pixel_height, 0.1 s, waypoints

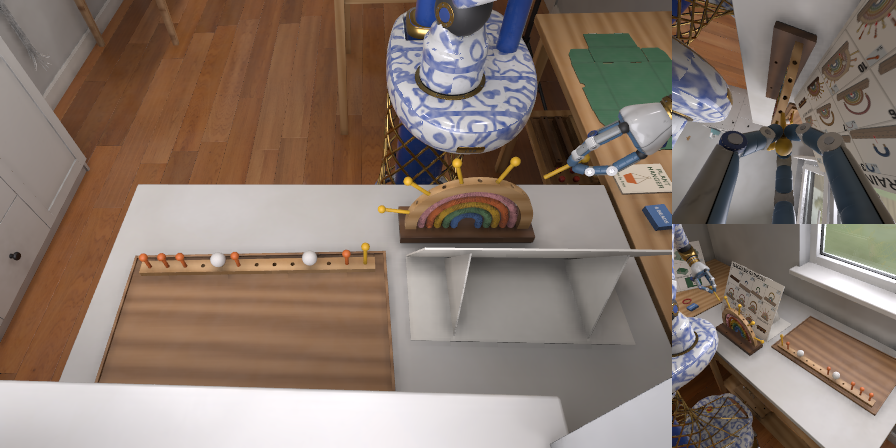R 417 609 574, -71 70 1, -19 -17 -97, 3, tips 0 -10 146, 8 4 146, -8 5 146. Base. Camera 836, -4 81 59, 100 4 0

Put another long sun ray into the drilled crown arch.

R563173193500500499497t500507497i491495495m509495495 B500500500
